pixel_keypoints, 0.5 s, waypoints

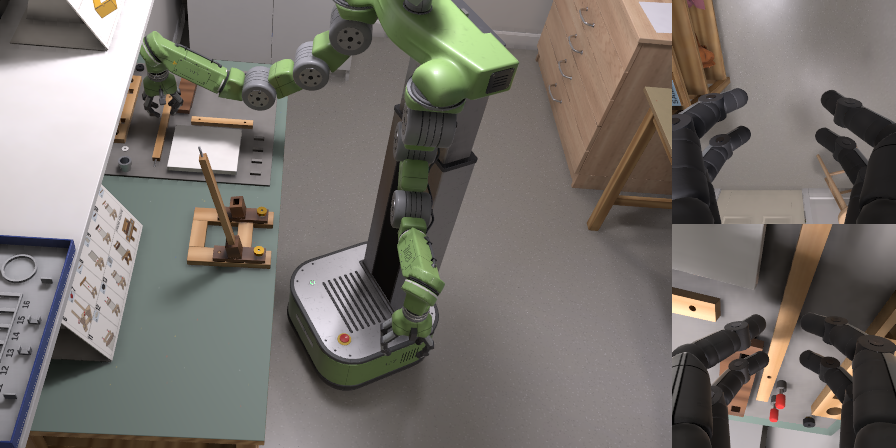R -519 -349 2223, -9 51 85, -96 18 -21, 28, tips 18 -22 146, 18 22 146, -18 22 147, -18 -22 146. L 166 298 1797, -10 65 76, 99 9 6, 59, tips 19 38 146, 18 -38 146, -18 -38 146, -18 38 146. Base. Camera 1579, 10 -65 -76

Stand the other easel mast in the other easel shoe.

R324275509334324502321322505i500500500m500499500r500500500 L575641500584683500549679500t500500500i500499500m500500500r500501500 B500500500
